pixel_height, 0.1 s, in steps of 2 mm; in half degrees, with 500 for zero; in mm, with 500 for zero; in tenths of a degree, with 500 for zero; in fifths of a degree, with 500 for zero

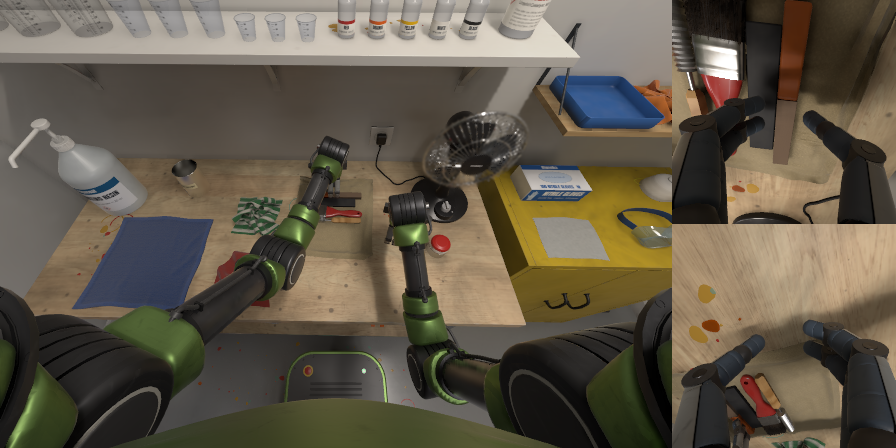R 179 696 402, 0 100 0, -27 0 -96, 38, tips 0 -28 145, 12 27 147, -12 27 147. L -6 731 603, 0 100 -6, 2 6 100, 38, tips 0 28 146, 12 -27 147, -12 -27 147. Base. Head 0 58. Camera 1677, 0 85 53, 100 0 0

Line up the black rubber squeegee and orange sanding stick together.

R392231490t500500500i500500500m500500500 L333189471499500500501t500500500i500501500m500500500 B500500500
